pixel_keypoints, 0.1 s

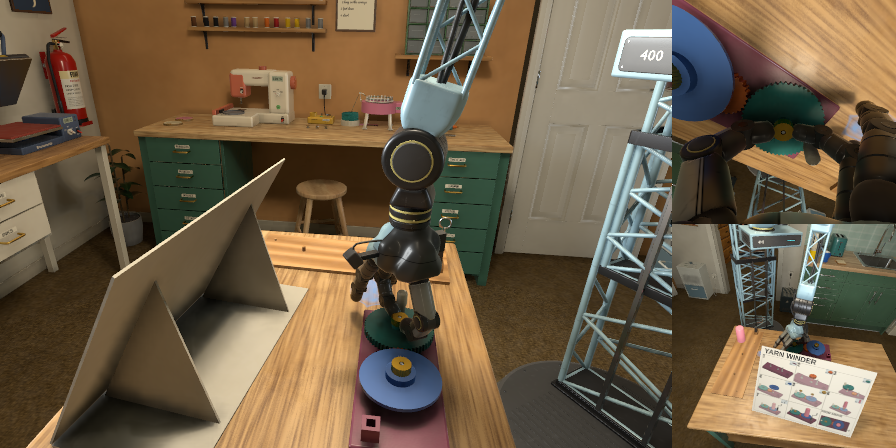R 103 158 684, -2 91 41, -38 -39 84, 20, tips 0 -23 157, 30 101 174, 0 20 160, -30 105 172. Camera 463, 2 -91 -40

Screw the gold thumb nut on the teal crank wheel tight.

R567547500564651508558638491t500506498i500496502m500490496r500496502
